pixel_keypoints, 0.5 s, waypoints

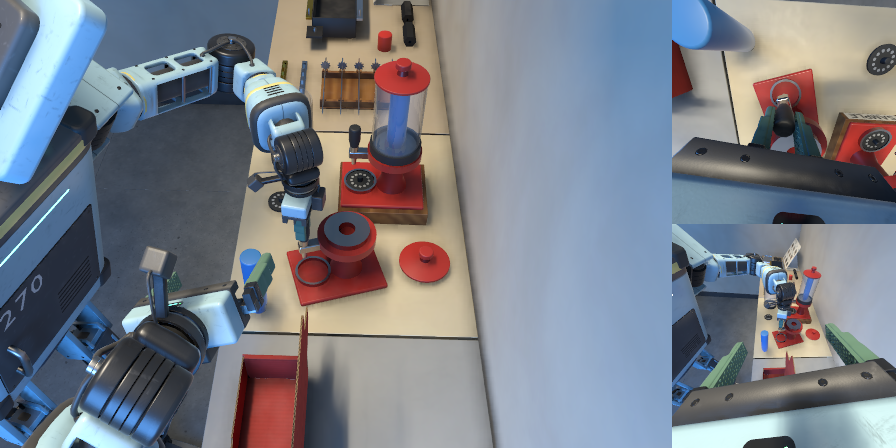R -136 58 709, 15 -40 90, 95 -20 -25, 110. L -66 9 1235, 0 66 76, 21 -74 64, 26. Base. Camera 1106, 1 -66 -76

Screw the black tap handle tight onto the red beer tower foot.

R341660499333590500433558499 L464443501473499496460513505
